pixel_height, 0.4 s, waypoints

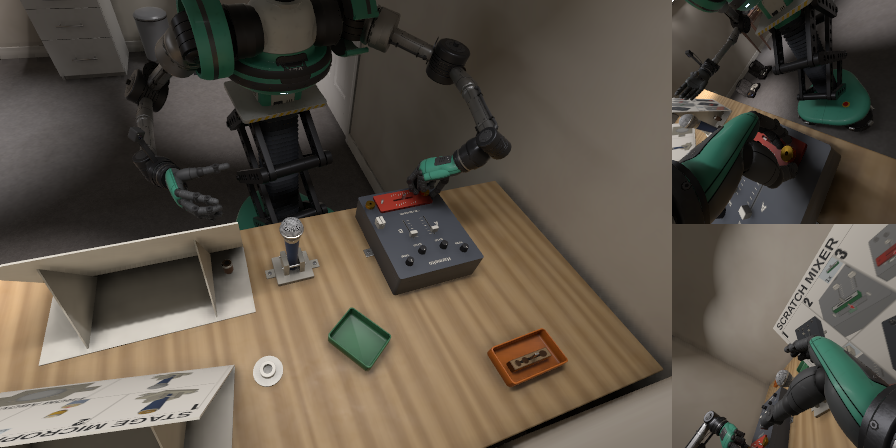R -208 532 553, 99 -16 3, 3 0 -100, 96, tips 15 -12 123, 21 106 124, 4 106 125, -13 107 122, -28 104 102. L 295 643 692, 0 100 -1, 96 0 -28, 30, tips 15 -24 125, 24 -69 125, 6 -69 125, -10 -41 58, -22 -41 52. Base. Camera 744, 6 76 65, 100 -8 0

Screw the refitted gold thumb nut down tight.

R218183213 L424190100500393501502t500501500i500499500m501498500r500501507l501502507 B500500501
